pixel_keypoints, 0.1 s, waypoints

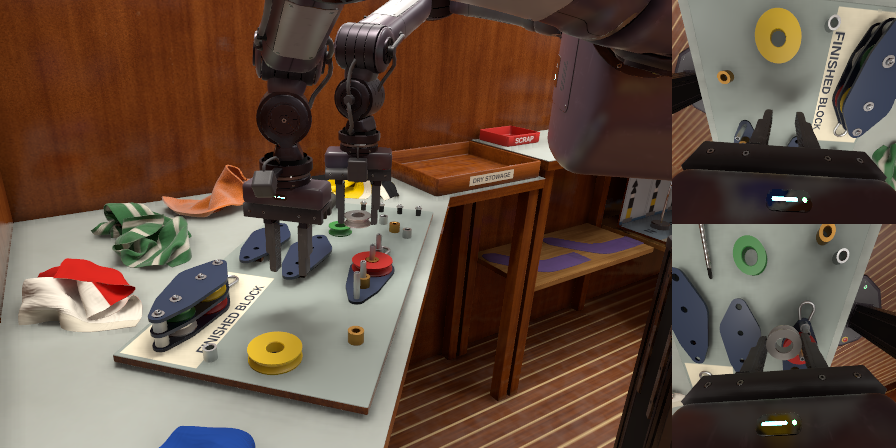R 39 -14 897, 0 93 38, 100 3 -8, 47. L -65 56 714, 0 93 37, -96 -11 27, 32. Base. Camera 416, 0 -93 -37

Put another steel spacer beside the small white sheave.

R526405416508509423541514417 L407455424395581428431589427 B500500500
